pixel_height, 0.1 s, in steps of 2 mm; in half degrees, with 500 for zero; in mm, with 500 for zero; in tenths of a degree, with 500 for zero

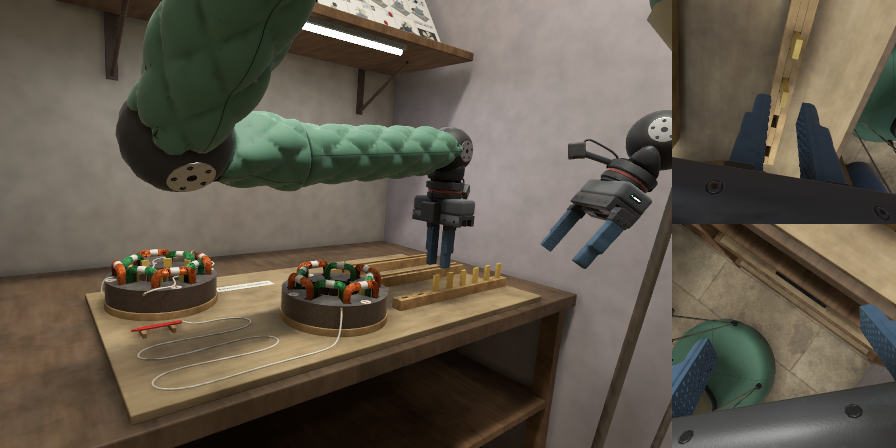R 368 121 637, -54 84 5, 10 1 99, 110. L 208 181 780, 0 100 0, 59 0 -81, 22. Base. Camera 1115, 1 15 99, 100 -6 0

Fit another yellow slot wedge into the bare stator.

R564249497 L437261465 B500500500
